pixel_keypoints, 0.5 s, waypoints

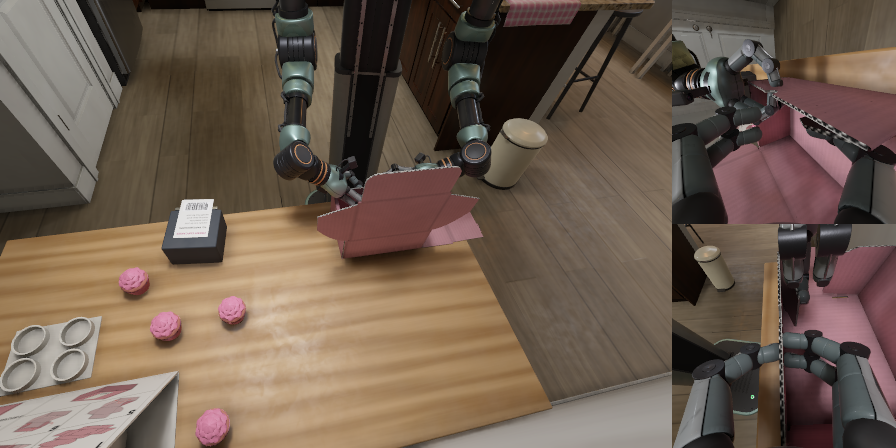R 78 -79 884, 74 27 62, 19 80 -57, 0, tips 0 -10 128, 12 5 130, -12 5 130. L 128 -78 859, -90 34 26, 41 53 74, 43, tips 0 31 130, 12 -30 130, -12 -30 130. Base. Camera 1506, 6 -58 -81

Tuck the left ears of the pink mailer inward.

R495434507526453507528461507t500513491i500488493m500489493 L586419514546457517538432511t500500500i500500500m500500500 B500500500
